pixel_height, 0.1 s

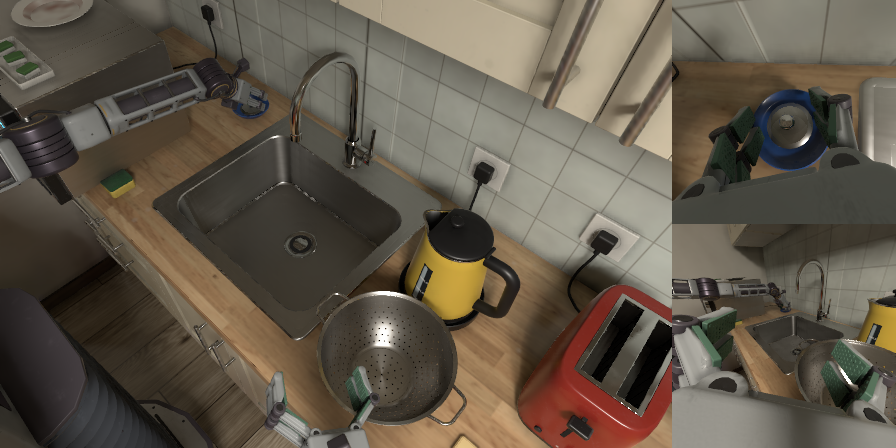R -26 665 243, -25 7 97, 91 36 21, 112. L -246 845 1126, 22 73 65, 94 1 -33, 71. Camera 1061, 0 79 62, 100 -1 0

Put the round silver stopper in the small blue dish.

R315376396500500500500 L249092238499499500501
